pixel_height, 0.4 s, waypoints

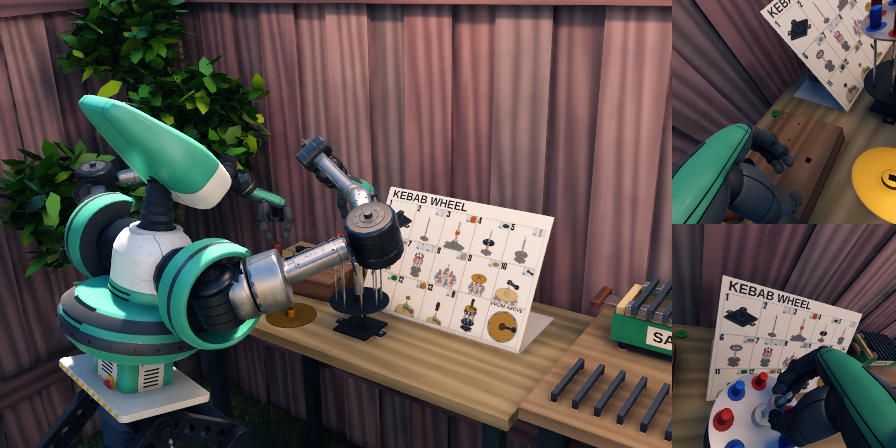R 19 601 1592, -4 98 17, 94 -2 34, 14, tips 15 31 124, 24 61 125, 6 60 125, -10 43 56, -22 42 51. L -192 714 1810, 6 98 -16, -92 0 -38, 28, tips 15 -25 124, 23 -68 125, 6 -68 125, -10 -40 66, -22 -39 59. Base. Camera 888, -2 36 93, 100 5 0

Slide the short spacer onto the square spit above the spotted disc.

R355222279500500500486t501507498i499495499m500497499r500500500l500500500 L276233174500500500501t500499501i499500500m500500500r500500499l500500500 B500500500
